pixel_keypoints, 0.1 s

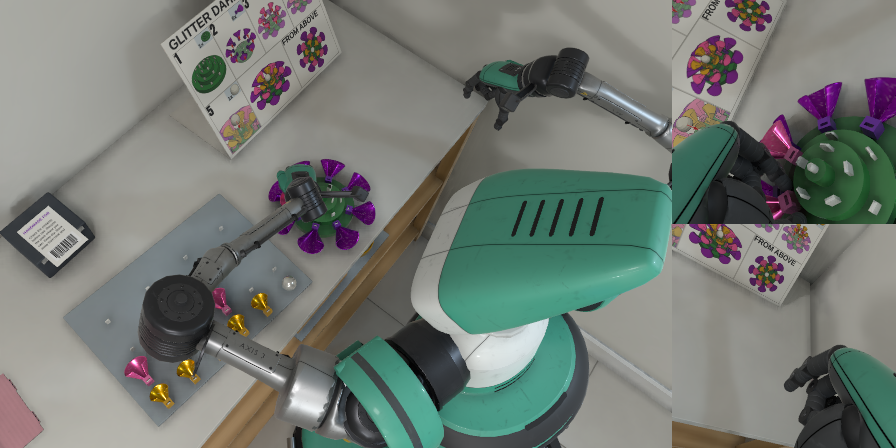R 292 -230 1150, -7 44 89, -59 -74 33, 52, tips 15 1 125, 15 92 126, 6 43 74, -10 40 66, -22 39 59. L -70 -52 1240, -11 44 89, 13 90 -43, 10, tips 15 -28 124, 15 -64 125, 6 -43 66, -10 -42 58, -22 -41 53. Camera 1938, 8 -44 -89

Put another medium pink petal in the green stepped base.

R664264500t501500499i500500500m500500500r500500501l500500500 L470420501467474500466451502t500505500i499494500m500500505r500501505l501501503
